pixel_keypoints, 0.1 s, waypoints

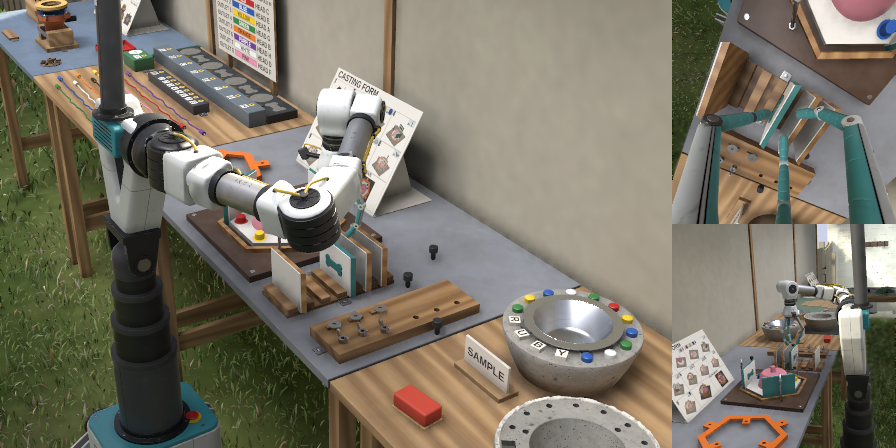R 1 12 2105, 0 88 47, 86 -25 45, 44, tips 0 -28 200, 24 14 199, -25 14 200. Base. Camera 1138, -1 -88 -47

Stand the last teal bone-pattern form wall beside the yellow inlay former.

R500440497487518496515506498t500500500i500501500m500501500 B499499500
